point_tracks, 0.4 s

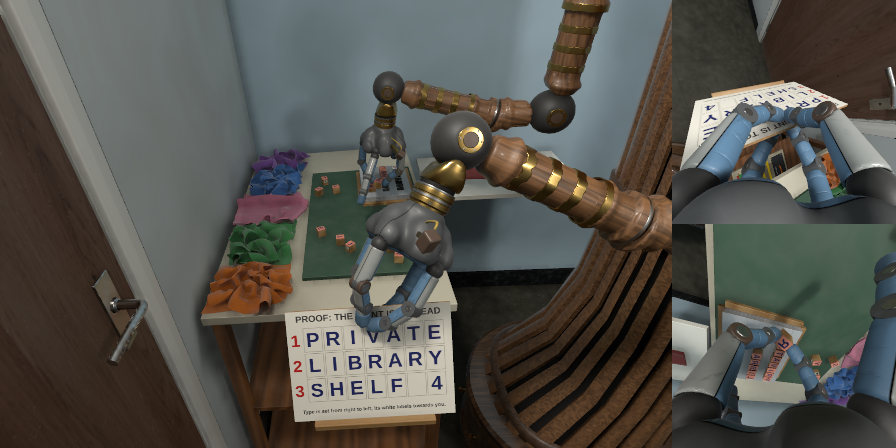R 129 -135 1266, -3 77 64, -90 -29 32, 19, tips 0 -19 179, 137 0 164, 0 19 179, -137 0 165. L 49 137 611, -44 89 11, -66 -24 -71, 4, tips 0 12 176, 11 0 175, 0 -12 176, -11 -1 176. Base. Camera 1484, -8 -83 -55
0: (381.6, 142.7, 1.189)
1: (383.8, 179.9, 1.260)
2: (371.7, 176.5, 1.272)
3: (0.000, -0.019, 0.179)
4: (0.137, 0.000, 0.164)
5: (0.000, 0.019, 0.179)
6: (-0.137, 0.000, 0.165)
10: (406.2, 244.1, 0.599)
11: (363.6, 316.5, 0.603)
12: (373.6, 317.9, 0.620)
13: (0.000, 0.012, 0.176)
14: (0.011, 0.000, 0.175)
15: (0.000, -0.012, 0.176)
16: (-0.011, -0.001, 0.176)
base: (0.000, 0.000, 0.000)

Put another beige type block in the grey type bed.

0: (389.8, 138.6, 1.241)
1: (388.2, 172.1, 1.322)
2: (380.5, 171.5, 1.322)
3: (0.000, -0.018, 0.178)
4: (0.138, 0.000, 0.164)
5: (0.000, 0.017, 0.178)
10: (406.3, 243.9, 0.599)
11: (364.5, 316.5, 0.604)
12: (372.8, 317.6, 0.618)
13: (-0.005, -0.009, 0.161)
14: (-0.024, -0.019, 0.144)
15: (0.017, 0.026, 0.142)
16: (0.023, 0.014, 0.147)
